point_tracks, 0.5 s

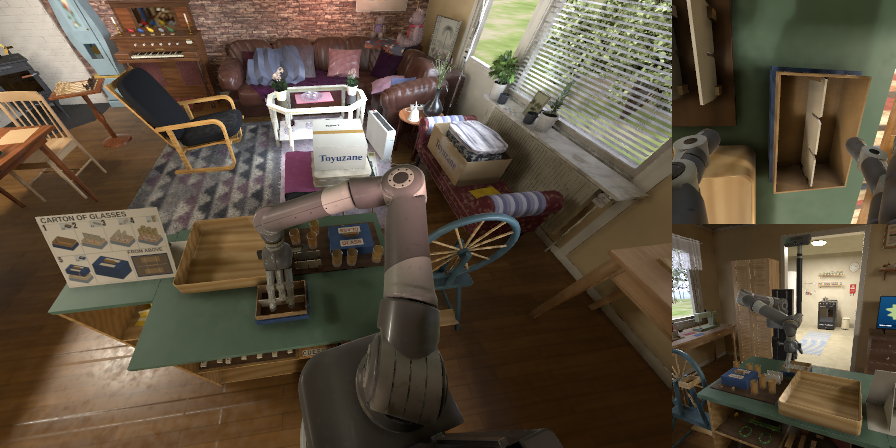R -194 201 901, 3 77 64, 13 63 -76, 140, tips 0 -83 176, 30 120 161, 0 80 178, -30 124 157. Base. Camera 915, 0 -66 -75
0: (277.2, 255.1, 0.824)
1: (283.5, 260.9, 0.962)
2: (282.2, 295.5, 0.840)
3: (0.000, -0.083, 0.176)
4: (0.030, 0.120, 0.161)
5: (0.000, 0.080, 0.178)
6: (-0.030, 0.124, 0.157)
base: (0.000, 0.000, 0.000)

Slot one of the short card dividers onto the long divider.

0: (280.0, 248.9, 0.835)
1: (286.2, 258.7, 0.960)
2: (285.4, 285.0, 0.864)
3: (0.000, -0.069, 0.176)
4: (0.030, 0.124, 0.157)
5: (0.000, 0.057, 0.178)
